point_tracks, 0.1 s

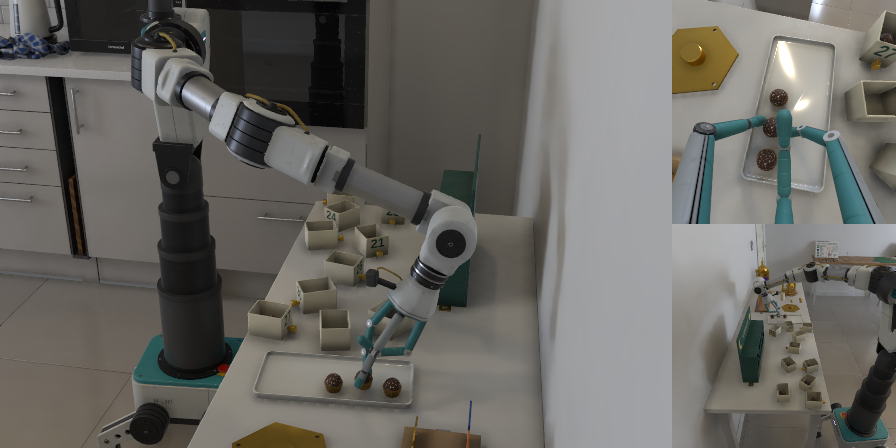R 56 256 1458, -44 82 37, 40 -19 90, 41, tips 0 -38 200, -1 -1 196, 37 -21 137. Base. Camera 879, 0 -91 -42
0: (400.4, 318.2, 1.414)
1: (360.7, 378.8, 1.431)
2: (373.9, 366.5, 1.485)
3: (0.000, -0.038, 0.200)
4: (-0.001, -0.001, 0.196)
5: (0.037, -0.021, 0.137)
base: (0.000, 0.000, 0.000)

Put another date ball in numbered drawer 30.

0: (393.1, 295.4, 1.415)
1: (351.2, 351.7, 1.445)
2: (371.2, 341.7, 1.495)
3: (0.000, -0.030, 0.199)
4: (-0.003, -0.011, 0.193)
